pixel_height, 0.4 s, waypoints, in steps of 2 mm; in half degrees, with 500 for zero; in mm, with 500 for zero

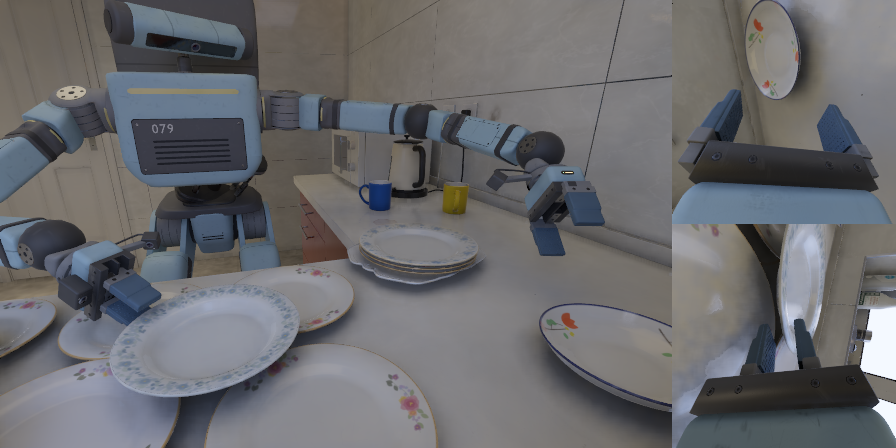R -276 251 403, 85 44 -30, 41 -90 -14, 26. L 366 181 492, -6 67 -74, 6 74 67, 94. Camera 1130, 0 31 95, 100 1 0

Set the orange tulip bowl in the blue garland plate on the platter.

R151314435500500500500 L566234474
